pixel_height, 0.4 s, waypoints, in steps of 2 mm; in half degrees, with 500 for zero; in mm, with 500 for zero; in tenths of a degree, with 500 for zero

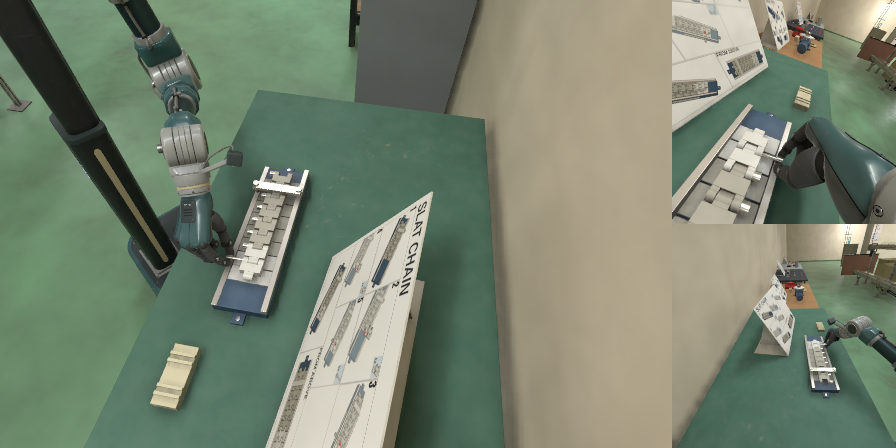R -201 673 407, 34 94 -8, -22 -1 -98, 0, tips 14 36 124, 16 58 126, 7 44 64, -10 42 57, -22 42 52. Base. Camera 1611, 2 81 59, 100 -2 0

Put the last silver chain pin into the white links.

R226255469500500500506t500495500i499505500m500500501r500499500l500500500 B500500500
